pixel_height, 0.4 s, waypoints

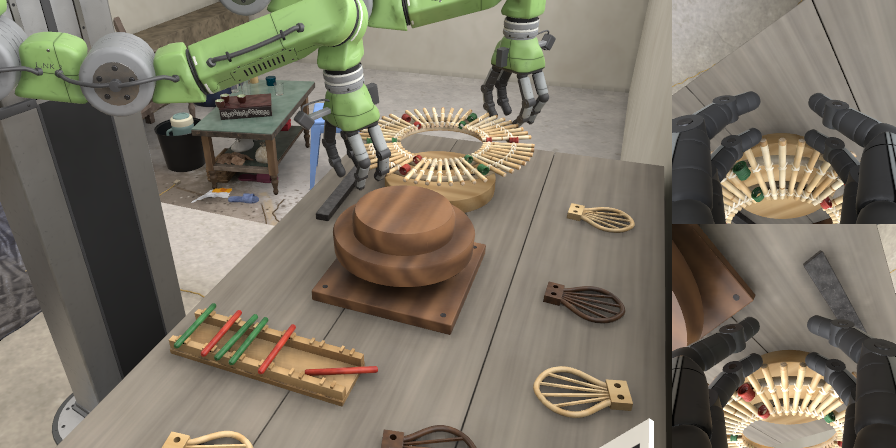R 18 447 893, 12 99 7, -53 1 85, 39, tips 18 -28 147, 18 28 147, -18 27 146, -18 -29 147. L 315 440 1088, 1 100 1, 54 0 -84, 40, tips 18 28 146, 18 -28 146, -18 -28 147, -18 28 146. Base. Camera 537, -2 52 85, 100 4 0

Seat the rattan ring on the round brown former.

R353150149500494499501t500500501i500500500m500502500r500501499 L507095152499494501501t500500501i500500499m500502500r500502501 B500500500
